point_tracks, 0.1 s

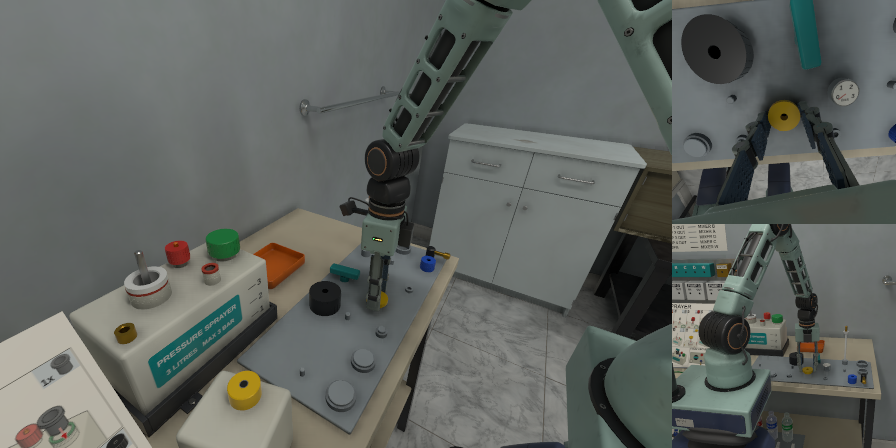R 85 139 663, -2 88 48, 36 -44 82, 44. Base. Camera 1232, 3 -88 -47
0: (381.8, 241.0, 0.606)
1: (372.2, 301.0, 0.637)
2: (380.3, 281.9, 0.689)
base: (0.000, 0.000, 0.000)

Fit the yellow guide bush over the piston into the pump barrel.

0: (380.1, 235.7, 0.598)
1: (371.0, 295.6, 0.632)
2: (378.4, 278.6, 0.679)
